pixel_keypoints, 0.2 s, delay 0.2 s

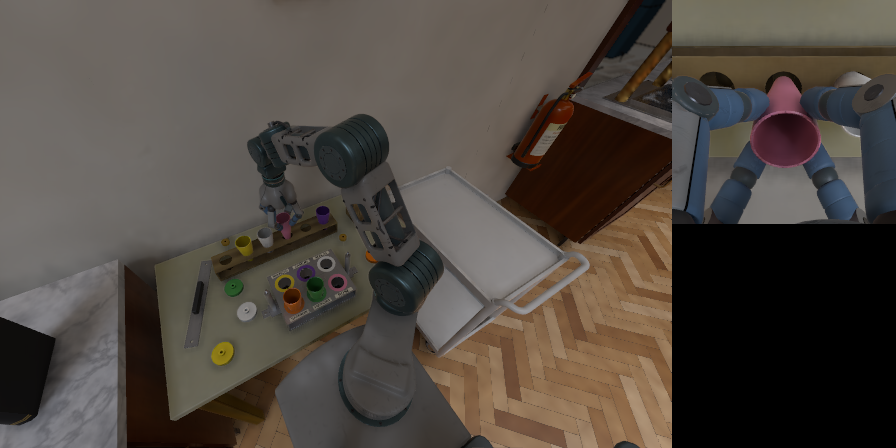R -169 -15 828, 0 65 76, -96 -21 18, 38, tips 0 -27 158, 29 0 157, 0 30 158, -28 0 158. Base. Camera 752, 0 -65 -76

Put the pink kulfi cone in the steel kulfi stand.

R448447429461493438448489436t500508497i491500497m500488496r511500496 B500500500
